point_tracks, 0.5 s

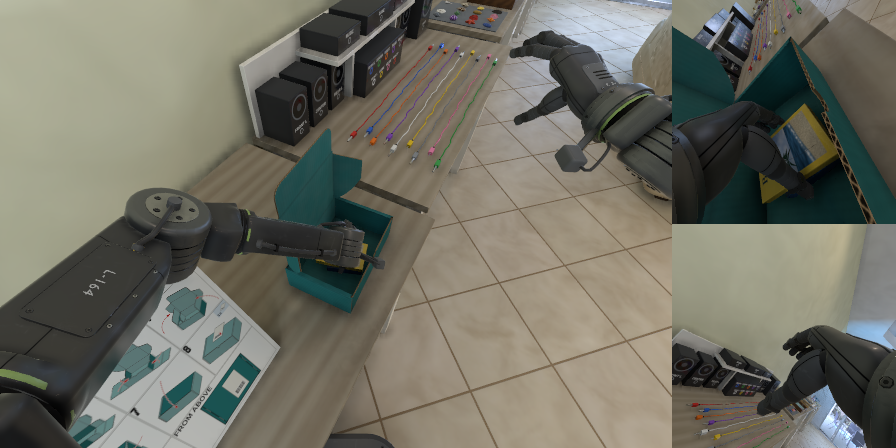R 262 -195 446, -25 -21 95, -17 -95 -25, 77, tips 13 -6 105, 18 84 105, 4 84 105, -10 84 102, -23 83 88. L 20 68 776, -13 58 81, -17 79 -59, 81, tips 13 12 103, 18 -87 105, 3 -91 104, -11 -91 102, -23 -89 85. Base. Head 0 52. Camera 1485, 0 -61 -79
0: (610.9, 61.7, 0.333)
1: (520.5, 120.6, 0.459)
2: (519.1, 47.9, 0.434)
3: (0.013, -0.006, 0.105)
4: (0.018, 0.084, 0.105)
5: (0.004, 0.084, 0.105)
6: (-0.010, 0.084, 0.102)
7: (-0.023, 0.083, 0.088)
10: (351.7, 222.3, 0.679)
11: (339.8, 268.4, 0.746)
12: (346.4, 234.0, 0.805)
13: (0.013, 0.012, 0.103)
14: (0.018, -0.087, 0.105)
15: (0.003, -0.091, 0.104)
16: (-0.011, -0.091, 0.102)
17: (-0.023, -0.089, 0.085)
base: (0.000, 0.000, 0.000)
head: (0.000, 0.906)

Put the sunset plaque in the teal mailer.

0: (610.8, 61.8, 0.333)
1: (520.5, 120.6, 0.459)
2: (519.0, 48.1, 0.434)
3: (0.013, -0.005, 0.105)
7: (-0.023, 0.084, 0.088)
10: (352.6, 206.7, 0.638)
11: (340.1, 256.9, 0.705)
12: (346.9, 221.6, 0.765)
14: (0.018, -0.091, 0.103)
15: (0.003, -0.092, 0.105)
